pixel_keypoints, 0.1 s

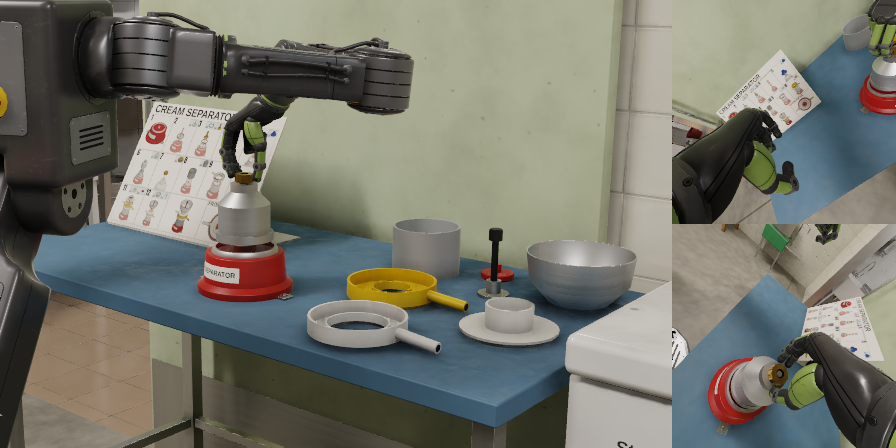R -158 -91 1806, 0 97 22, -74 -15 66, 39, tips 15 20 125, 24 74 125, 6 74 126, -10 40 64, -22 40 57. L -470 -224 1914, -1 98 21, -72 14 -68, 25, tips 16 -19 106, 17 -74 107, 7 -43 74, -10 -40 66, -21 -40 59. Base. Camera 524, 1 -98 -22

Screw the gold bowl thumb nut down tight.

R408319500423422506395419494t501500500i500500500m500499500r500500502l500500501 L245221500236320499259318501m500500500r500500500l500500500 B500500500
